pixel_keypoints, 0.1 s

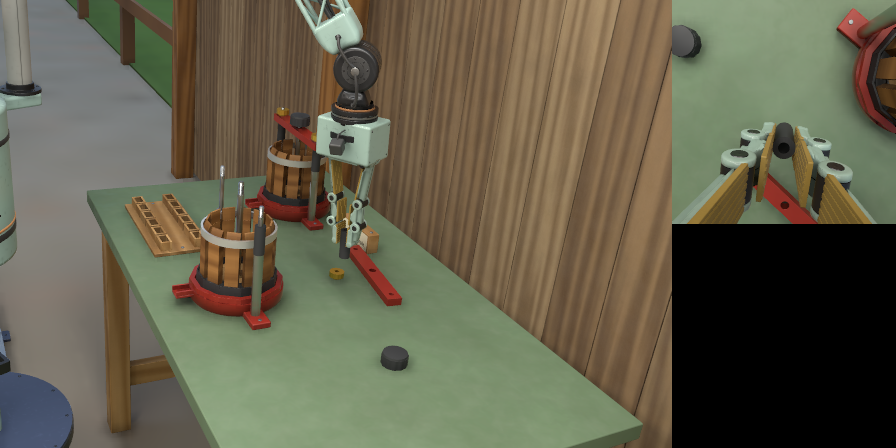R 20 17 1581, -6 92 40, -84 -26 48, 20. Base. Camera 832, 9 -91 -40

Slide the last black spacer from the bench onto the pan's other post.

R493395503492481506484476500 B500500500
